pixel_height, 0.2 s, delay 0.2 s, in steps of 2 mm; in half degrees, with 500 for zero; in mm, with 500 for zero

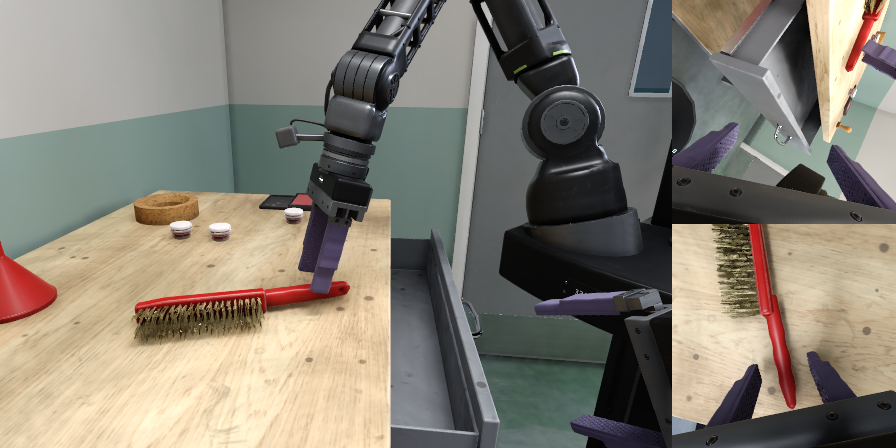R -28 255 554, -25 97 -8, -31 0 95, 58. L 243 277 380, -31 48 82, -26 -87 41, 110. Camera 1202, 0 32 95, 100 -1 0

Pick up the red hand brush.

R314279468500500500486 L569365463
